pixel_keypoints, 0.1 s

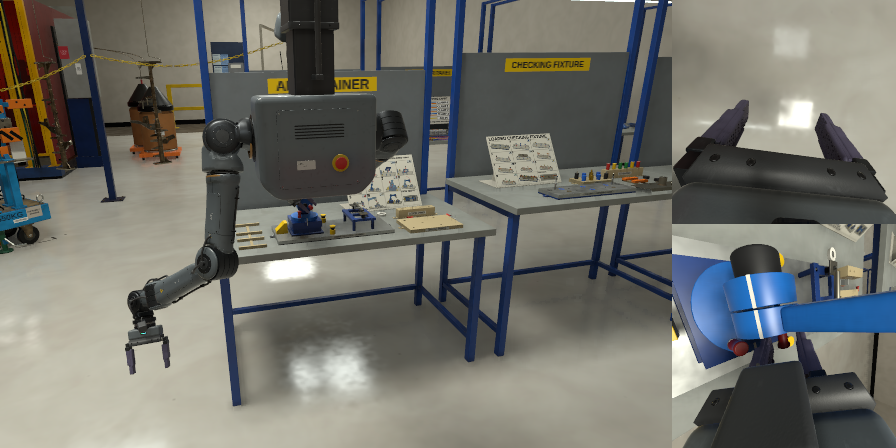R -115 -78 2031, 58 52 63, 67 -74 -1, 34. L -585 449 1433, 16 98 -10, -98 15 -14, 94. Base. Camera 1456, -2 -95 -31

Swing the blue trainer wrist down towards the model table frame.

R456450499 L310654500 B500500500
